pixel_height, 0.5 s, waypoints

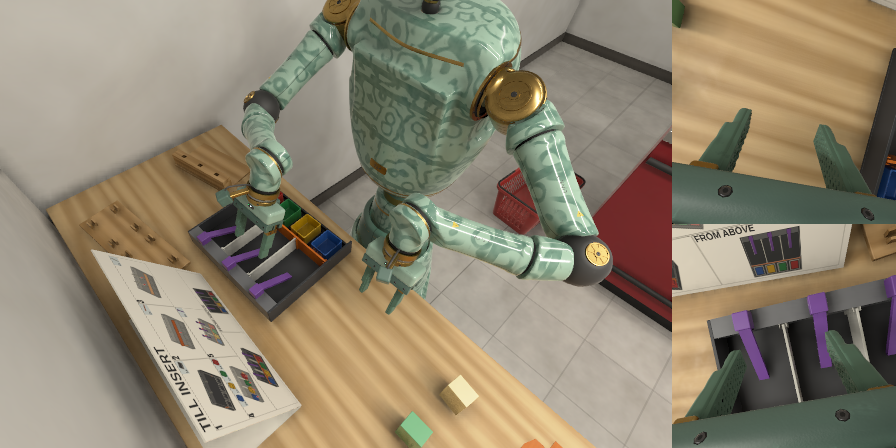R -180 703 490, -28 92 -28, -72 0 70, 76. L 100 705 355, -23 94 -24, -73 0 69, 60. Base. Camera 857, 1 79 61, 100 -2 0

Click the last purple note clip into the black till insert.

R249191187501500499504 L377296152500500500500
